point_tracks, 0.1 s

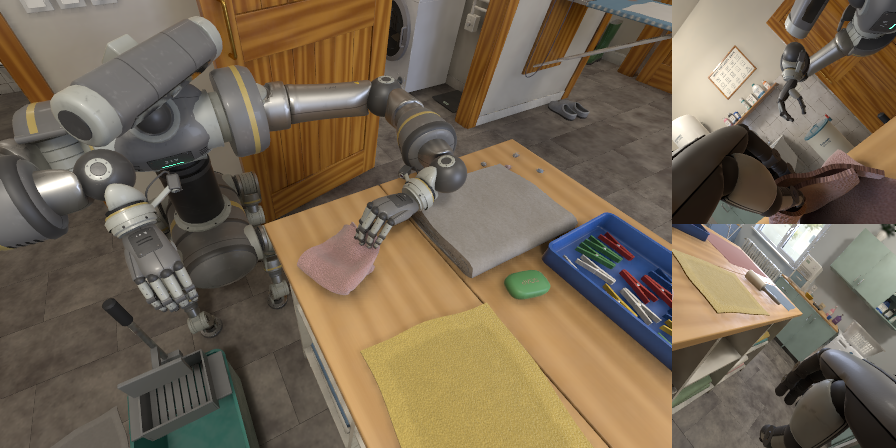R -237 103 516, 13 78 62, 60 43 -67, 30, tips 13 18 104, 17 61 106, 3 60 105, -11 61 103, -23 63 92. L 52 24 633, -51 77 38, 68 8 73, 3, tips 13 -28 106, 18 -44 106, 3 -44 107, -11 -39 102, -23 -40 92. Camera 563, 0 -67 -74
0: (147.8, 230.4, 0.442)
1: (179.9, 279.6, 0.533)
2: (189.4, 297.6, 0.500)
3: (0.013, 0.018, 0.104)
4: (0.017, 0.061, 0.106)
5: (0.003, 0.060, 0.105)
6: (-0.011, 0.061, 0.103)
7: (-0.023, 0.063, 0.092)
10: (397.6, 184.6, 0.588)
11: (365.4, 235.8, 0.642)
12: (358.0, 235.1, 0.625)
13: (0.013, -0.028, 0.106)
14: (0.018, -0.044, 0.106)
15: (0.003, -0.044, 0.107)
16: (-0.011, -0.039, 0.102)
17: (-0.023, -0.040, 0.092)

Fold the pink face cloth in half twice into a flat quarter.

0: (147.8, 230.3, 0.442)
1: (179.9, 279.6, 0.533)
2: (189.2, 297.4, 0.500)
3: (0.013, 0.019, 0.104)
10: (392.9, 175.2, 0.562)
11: (361.8, 228.8, 0.621)
12: (354.5, 228.4, 0.607)
13: (0.014, -0.049, 0.098)
14: (0.016, -0.034, 0.102)
15: (0.004, -0.036, 0.103)
